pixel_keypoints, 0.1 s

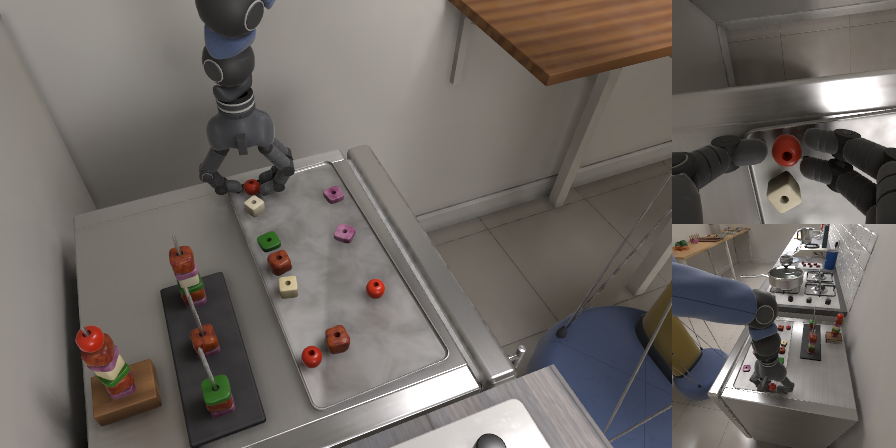R -157 -65 986, 1 67 74, 98 -14 12, 32, tips 0 -27 158, 15 27 159, -15 27 160. Camera 1548, -1 -67 -74

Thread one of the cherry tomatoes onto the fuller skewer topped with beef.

R406370500398450500429443501t500500500i500499501m500500501
